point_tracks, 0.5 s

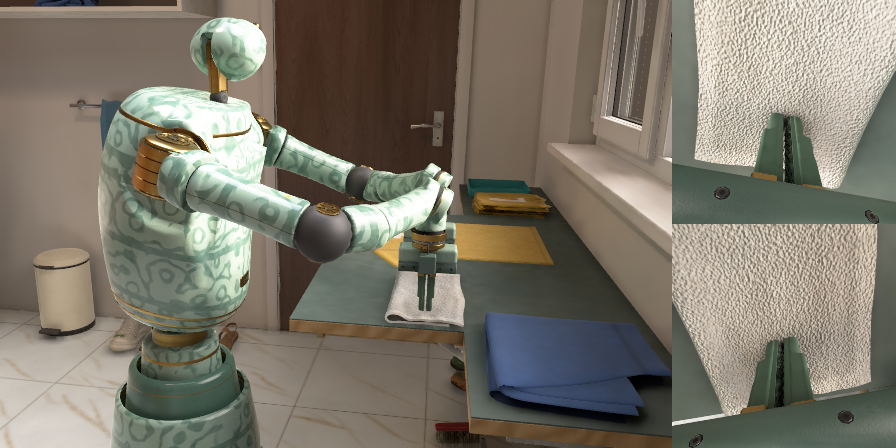R 178 159 1233, -1 97 26, 99 5 -15, 3. L 206 116 1394, -1 97 25, -99 -5 16, 4. Base. Camera 1289, 1 -97 -26
0: (427.2, 245.0, 1.202)
1: (418.5, 302.4, 1.235)
2: (430.2, 303.1, 1.231)
10: (429.0, 223.0, 1.363)
11: (421.0, 274.2, 1.396)
12: (431.7, 274.9, 1.392)
base: (0.000, 0.000, 0.000)

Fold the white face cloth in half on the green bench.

0: (420.3, 245.7, 1.205)
1: (410.8, 302.8, 1.238)
2: (424.2, 303.8, 1.234)
10: (424.5, 223.5, 1.365)
11: (415.9, 274.6, 1.398)
12: (428.0, 275.4, 1.394)
